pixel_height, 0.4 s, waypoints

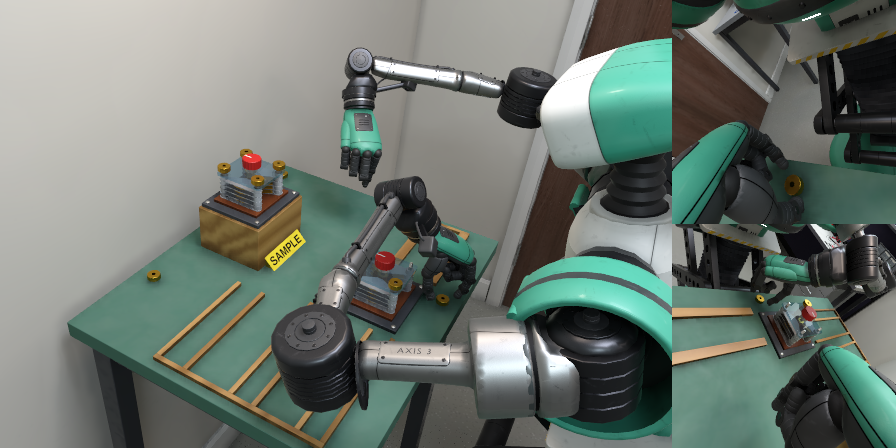R 104 606 1027, -1 100 0, 15 0 -99, 0, tips 21 44 80, 18 48 125, 6 44 74, -10 40 66, -23 39 60. L 244 683 796, 0 100 0, -99 0 -17, 20, tips 15 -22 124, 15 -71 125, 6 -44 74, -10 -40 66, -22 -39 60. Base. Camera 709, 5 57 82, 100 -8 0

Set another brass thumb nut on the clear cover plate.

R363180102t500500499i500501500m500500500r500500500l500500501 L443298012500500500501t500500500i500500500m500500500r500500500l500500500 B500500500
